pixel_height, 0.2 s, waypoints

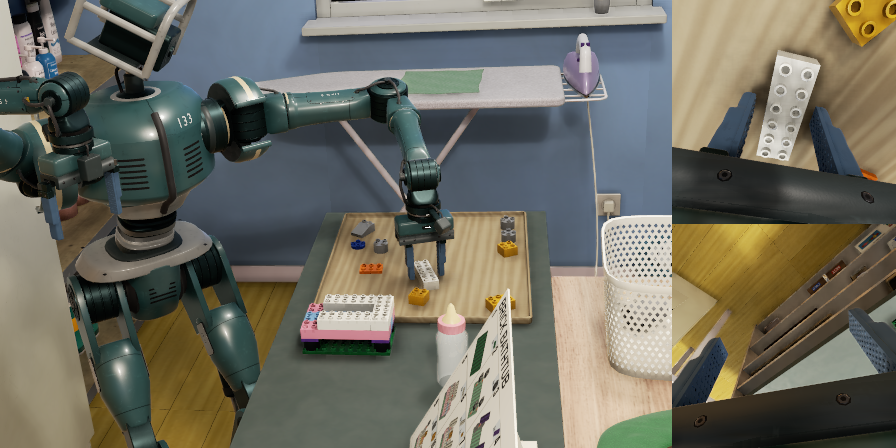R -451 619 1513, 0 100 -1, 62 1 78, 110. L 116 918 1846, 0 100 0, -99 0 -15, 50. Base. Camera 945, -3 40 92, 100 7 0

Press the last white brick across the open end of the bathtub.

R086218325 L425270026 B500500500
